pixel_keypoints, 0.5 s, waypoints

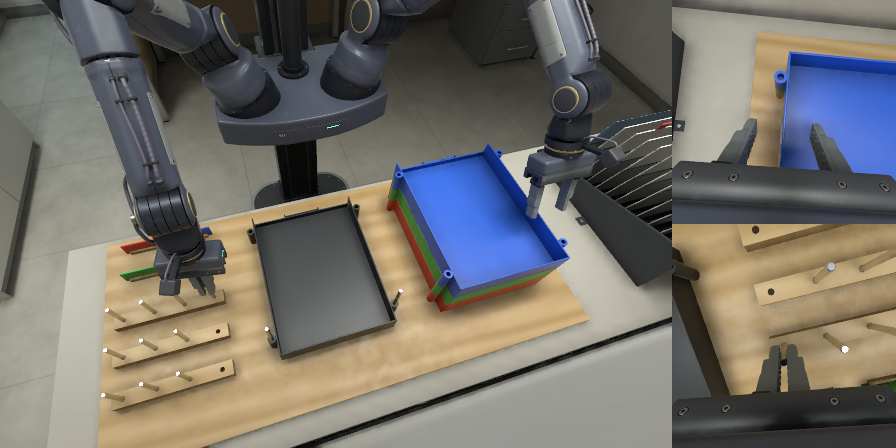R -258 128 698, 0 66 75, -99 10 -9, 7. L 430 -33 713, 9 82 56, -96 23 -17, 60. Base. Camera 749, 3 -52 -85

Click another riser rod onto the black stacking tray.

R346527457372584462361586463 L724392500 B500500500
